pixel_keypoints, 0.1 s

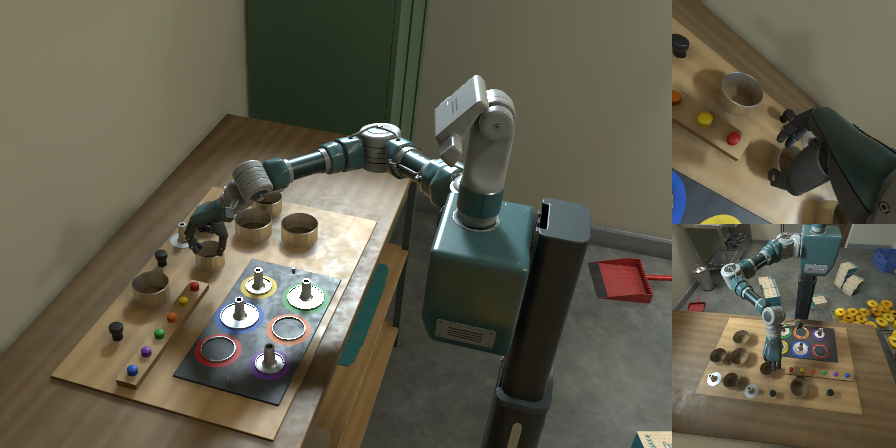R -295 57 1702, -5 82 57, -97 -18 17, 38, tips 15 20 125, 23 73 126, 6 73 126, -10 40 66, -22 39 59. Base. Camera 1135, 4 -82 -58

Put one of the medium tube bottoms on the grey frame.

R360453522375522520351513523t500500500i500500500m500501500r500501500l500500500 B500500500
